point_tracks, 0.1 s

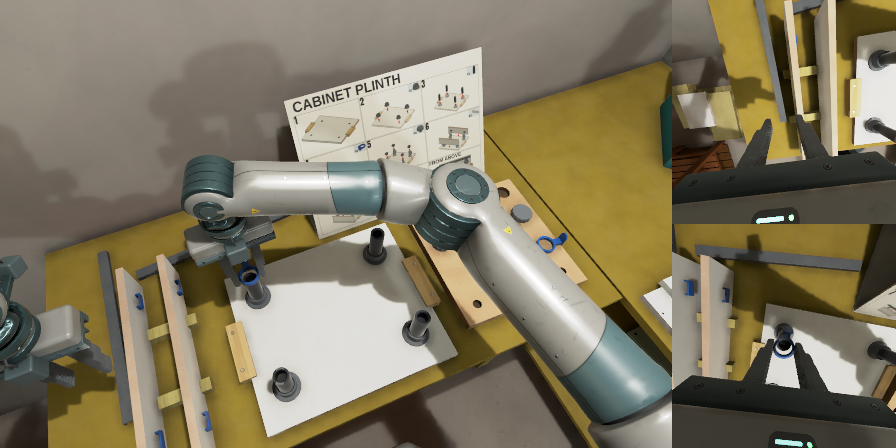R -164 93 762, 1 54 84, 91 -35 21, 38. L -386 227 631, 1 54 84, 93 -32 19, 44. Base. Camera 817, -1 -54 -84
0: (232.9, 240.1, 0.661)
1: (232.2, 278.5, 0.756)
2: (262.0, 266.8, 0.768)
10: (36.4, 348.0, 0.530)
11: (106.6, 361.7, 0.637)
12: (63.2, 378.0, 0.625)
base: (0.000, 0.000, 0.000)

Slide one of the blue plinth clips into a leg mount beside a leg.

0: (232.8, 240.4, 0.663)
1: (241.6, 274.9, 0.762)
2: (252.1, 270.8, 0.766)
10: (36.7, 347.8, 0.530)
11: (106.9, 361.5, 0.637)
12: (63.4, 377.8, 0.625)
